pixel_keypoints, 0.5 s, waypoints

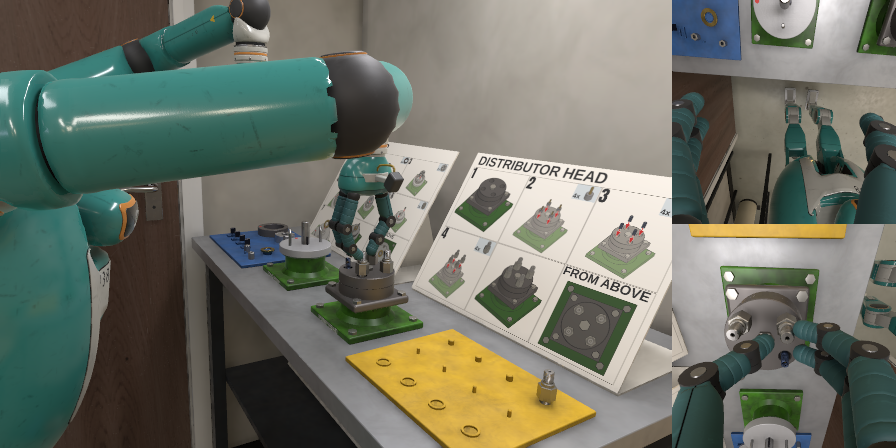R 42 37 791, -3 97 24, -84 10 -53, 15, tips 0 -17 146, 12 16 146, -12 15 146. L -156 -146 934, -2 97 24, 49 22 -85, 126, tips 0 75 145, 12 -74 147, -12 -74 147. Base. Camera 355, 2 -97 -23

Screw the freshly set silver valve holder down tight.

R527422498526532501521538495t500505500i500496500m500496500 L415283500
